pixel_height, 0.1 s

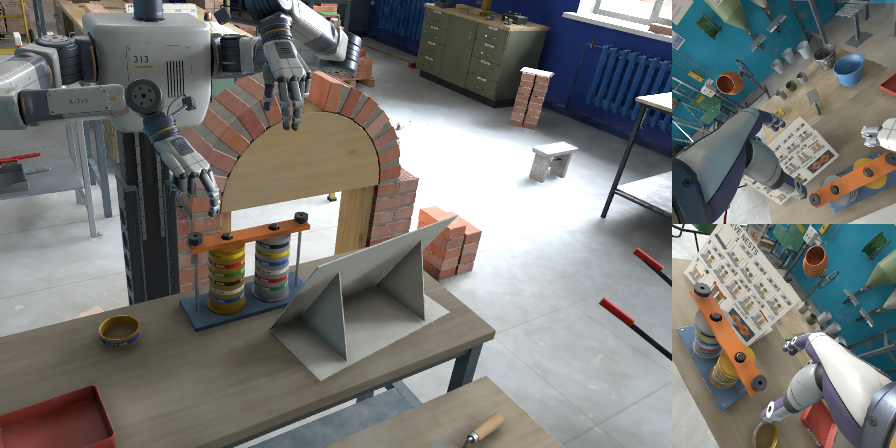R -243 554 1040, 0 100 0, 86 0 -51, 96, tips 15 -10 124, 23 101 125, 6 104 125, -10 40 67, -21 39 60. L -79 362 1076, 0 100 0, -49 0 87, 96, tips 15 10 124, 23 -101 125, 6 -103 125, -10 -40 66, -21 -39 60. Base. Camera 856, 5 49 87, 100 -10 0

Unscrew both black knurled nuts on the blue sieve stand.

R193202297500538500477t500514501i501487500m500488500r500500500l500500500 L281123470500540500477t500486501i501513500m500512500r500500500l500500500 B500500500
